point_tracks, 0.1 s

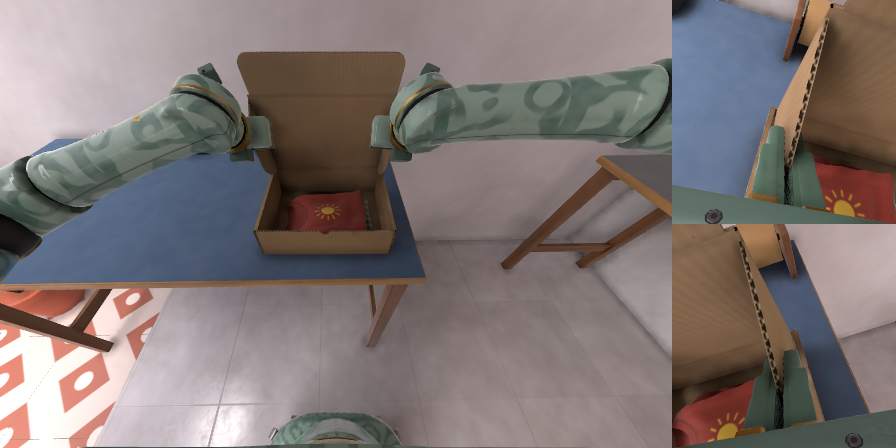R 122 -175 490, 3 -18 98, 100 8 -2, 3. L -174 -174 489, -3 -19 98, 100 -7 2, 3. Base. Head 0 49. Camera 1292, 0 -66 -75
0: (406.2, 130.9, 0.372)
1: (385.6, 142.8, 0.490)
2: (396.0, 143.5, 0.490)
10: (232.4, 131.5, 0.371)
11: (260.5, 142.9, 0.489)
12: (250.2, 143.5, 0.489)
base: (0.000, 0.000, 0.000)
head: (0.001, 0.851)

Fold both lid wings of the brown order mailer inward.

0: (406.6, 136.4, 0.375)
1: (386.1, 146.4, 0.493)
2: (395.8, 147.2, 0.492)
10: (233.3, 136.9, 0.374)
11: (260.5, 146.5, 0.492)
12: (251.1, 147.2, 0.492)
